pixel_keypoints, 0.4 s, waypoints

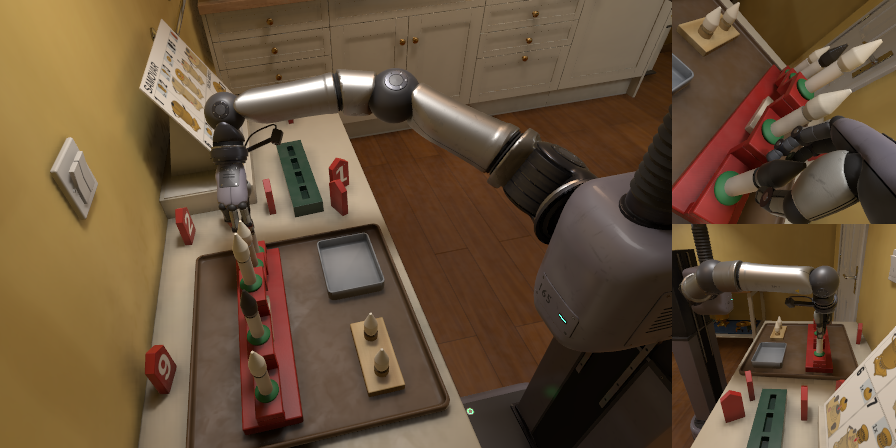R -166 0 788, 6 73 69, 4 68 -73, 20, tips 12 23 104, 22 56 105, 4 54 105, -9 36 47. Base. Camera 666, -6 -73 -68

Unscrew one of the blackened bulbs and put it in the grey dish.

R397418499422486496400508503t501495500i499506500m501508500r500498507 B500500500
